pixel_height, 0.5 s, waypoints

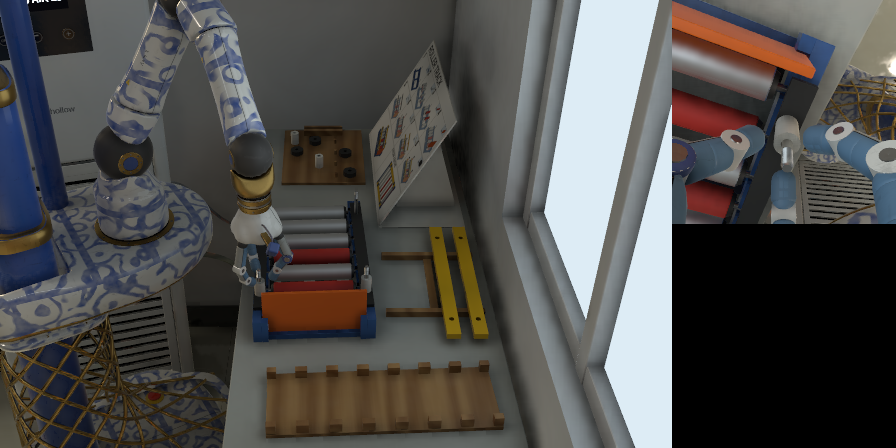R -136 964 1234, 1 100 1, -99 1 12, 31, tips 0 -23 146, 20 12 147, -20 11 147. Base. Camera 1071, 0 57 82, 100 0 0

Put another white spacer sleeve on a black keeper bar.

R270220161500473501501t500501500i500500500m500500500 B500500500
